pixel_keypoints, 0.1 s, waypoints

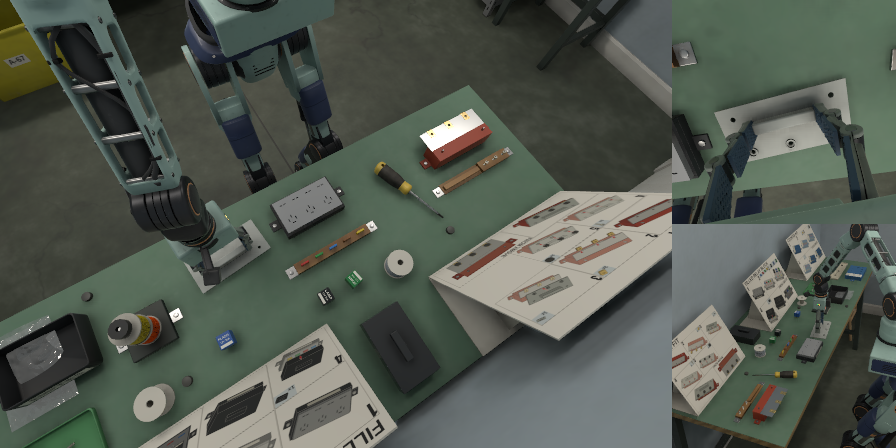R -233 68 679, -5 34 94, -79 56 -24, 79. Base. Camera 701, 5 -33 -94

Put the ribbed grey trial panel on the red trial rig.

R368507401406519417370553421 B500500500
